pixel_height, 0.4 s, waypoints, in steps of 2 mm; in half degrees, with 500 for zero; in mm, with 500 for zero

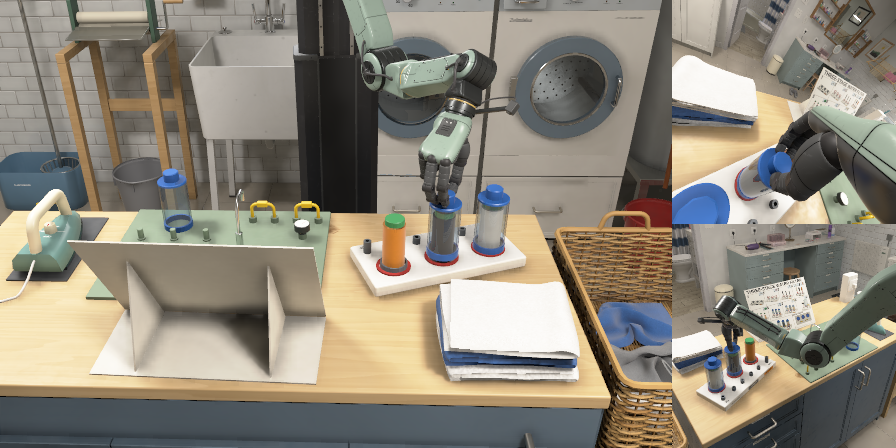R 220 674 1259, 1 100 1, -63 1 -78, 30, tips 18 30 148, 31 78 150, 8 79 150, -13 51 67. Camera 1725, -1 51 86, 100 2 0

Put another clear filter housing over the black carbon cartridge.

R446193525502570501485t503514497i498492498m499493497r500499500
